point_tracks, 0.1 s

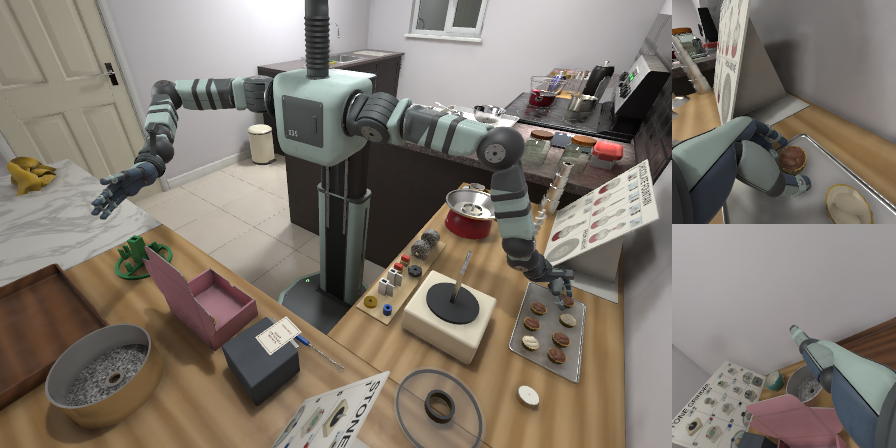R -408 -63 650, 68 51 -52, -73 47 -50, 24, tips 47 87 62, 22 119 83, 4 128 86, -15 121 82. L 610 201 819, 41 91 9, -73 39 -56, 32, tips 12 -8 105, 13 -70 106, 5 -36 63, -8 -34 55. Base. Camera 651, 2 -81 -58
0: (122.8, 169.0, 0.712)
1: (152.1, 188.8, 0.661)
2: (130.4, 197.6, 0.639)
3: (0.047, 0.087, 0.062)
4: (0.022, 0.119, 0.083)
5: (0.004, 0.128, 0.086)
6: (-0.015, 0.121, 0.082)
10: (548.7, 258.1, 0.808)
11: (561.2, 303.9, 0.804)
12: (567.4, 293.5, 0.834)
13: (0.012, -0.008, 0.105)
14: (0.013, -0.070, 0.106)
15: (0.005, -0.036, 0.063)
16: (-0.008, -0.034, 0.055)
base: (0.000, 0.000, 0.000)

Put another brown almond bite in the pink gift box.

0: (122.9, 169.0, 0.712)
1: (152.3, 188.8, 0.661)
2: (130.6, 197.6, 0.639)
4: (0.022, 0.121, 0.081)
5: (0.004, 0.129, 0.085)
6: (-0.015, 0.121, 0.081)
10: (548.6, 258.2, 0.809)
11: (561.3, 303.5, 0.806)
12: (567.1, 293.9, 0.833)
13: (0.013, -0.013, 0.105)
14: (0.013, -0.067, 0.106)
15: (0.005, -0.036, 0.062)
